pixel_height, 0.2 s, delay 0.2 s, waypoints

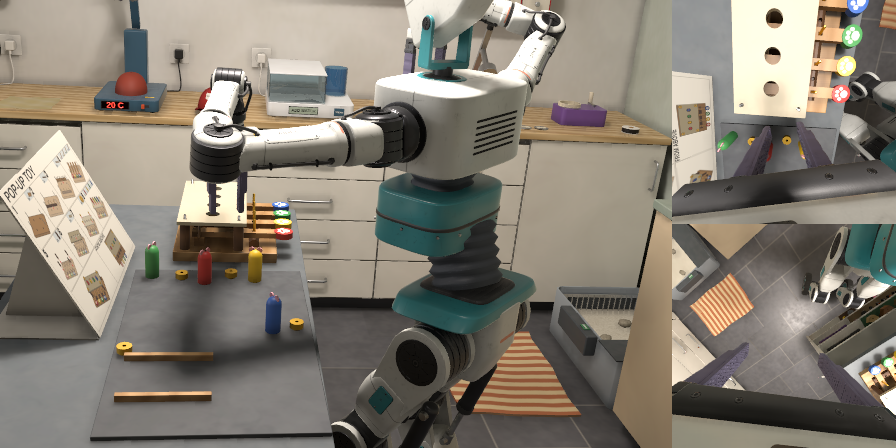R 253 381 2083, 0 100 0, -63 0 -78, 128. L -193 555 1569, 0 100 0, 95 0 32, 47. Base. Camera 693, 2 35 94, 100 -7 0

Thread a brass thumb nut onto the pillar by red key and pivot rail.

R421091312500500500500 L229225118500422500500 B500500500
